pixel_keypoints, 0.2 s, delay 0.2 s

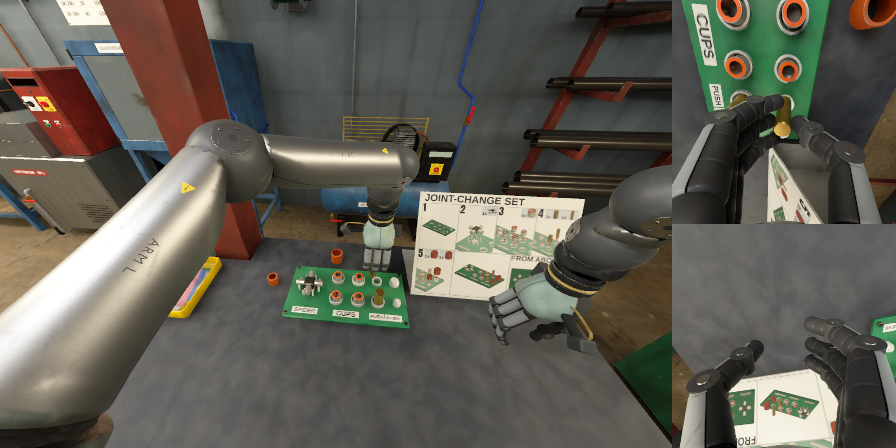R 356 207 435, 0 79 61, -97 -14 18, 42, tips 0 -30 145, 23 29 147, 0 29 146, -23 29 147. L 108 107 630, 1 80 61, 11 -60 79, 14, tips 0 16 145, 23 -9 146, 0 -16 148, -23 -10 146. Base. Head 6 37. Camera 561, 0 -79 -61

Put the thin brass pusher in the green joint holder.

R718601500701662499662651501t500500500i500500500m500500500r500500500 L548511516543556506543564523t500497499i500501500m500506498r500500500 B500500500
